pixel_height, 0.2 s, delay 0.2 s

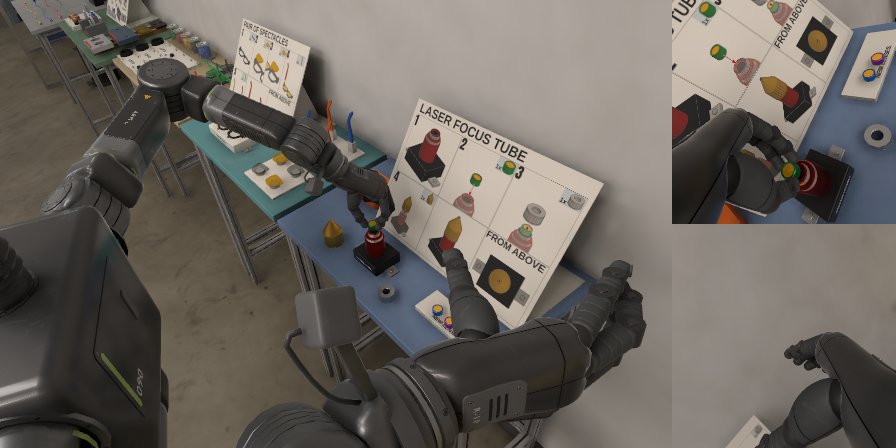R 110 284 243, 36 18 92, 93 -6 -35, 96, tips 15 -12 123, 21 106 124, 4 106 125, -13 107 122, -28 104 102. L -18 645 719, 0 100 0, -100 0 3, 12, tips 14 -33 124, 25 -60 126, 6 -60 125, -10 -43 56, -22 -42 51. Base. Camera 756, -10 66 74, 99 14 0

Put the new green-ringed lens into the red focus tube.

R530269472t500500500 L371223106500500500488t502488497i497507497m500504498r500501500l501500501 B500500500
